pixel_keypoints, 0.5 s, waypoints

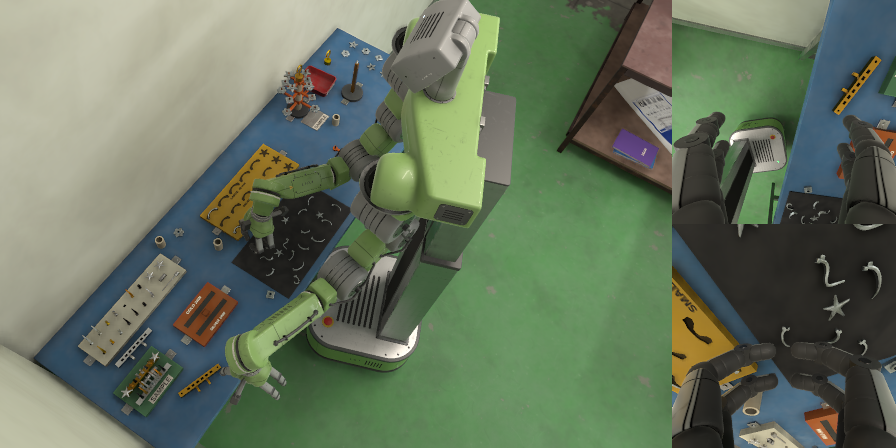R -248 53 1624, -25 54 80, 54 76 -35, 14, tips 19 -15 130, 18 15 131, -18 15 131, -18 -15 131. L -208 386 1339, -9 46 88, -92 -37 11, 126, tips 18 74 147, 18 -74 147, -18 -74 147, -18 74 147. Base. Camera 1505, 9 -46 -88

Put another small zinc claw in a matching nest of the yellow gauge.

R423498514417525512420534514t500500500i500500500m500500500r500500500 L414711500 B500500500
